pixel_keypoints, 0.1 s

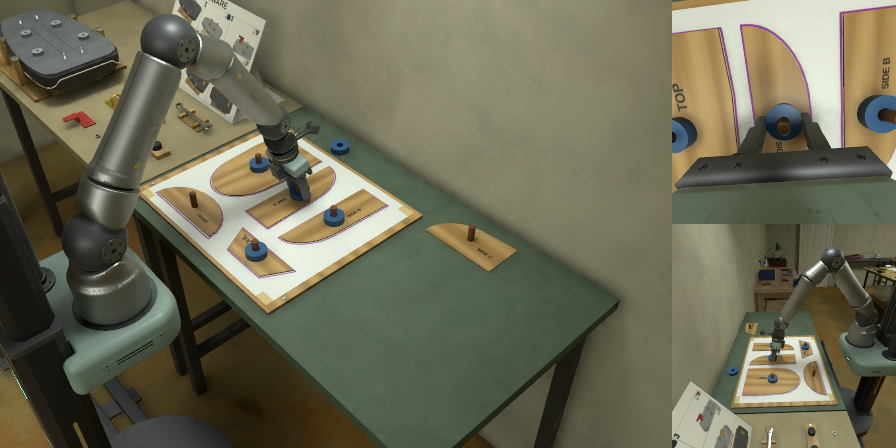R -91 -85 1763, 21 62 75, 65 49 -59, 48. Base. Camera 1119, -3 -76 -65

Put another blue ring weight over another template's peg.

R449396500452435504474459497 B500500500
